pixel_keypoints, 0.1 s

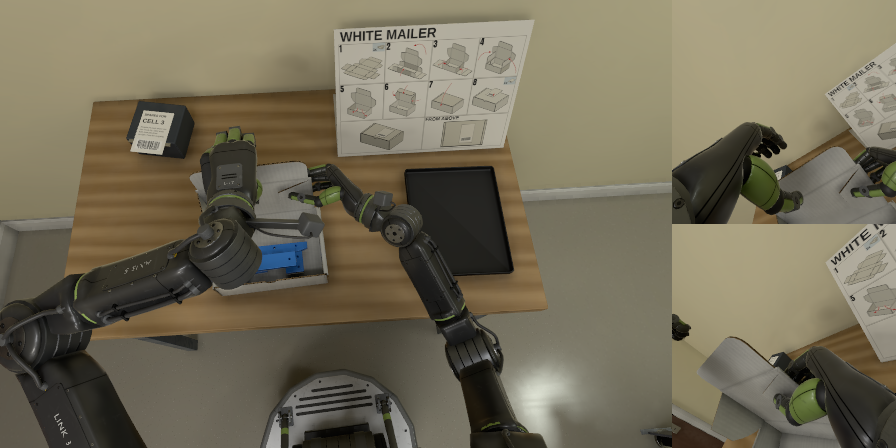R -83 -67 834, -98 17 11, -12 -93 34, 3, tips 15 36 123, 20 54 124, 4 54 125, -12 56 120, -28 55 109. L -135 -86 675, -6 -8 100, 12 99 8, 64, tips 15 -7 124, 21 -87 125, 4 -86 125, -12 -87 122, -28 -89 109. Base. Camera 938, 0 -36 -93

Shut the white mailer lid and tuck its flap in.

R516434507458457510457445507t496521492i500487494m500487493r500499500l500498499 L400385512415419516407336494t500500500i500501499m500500500r500500500l500500500 B500500500
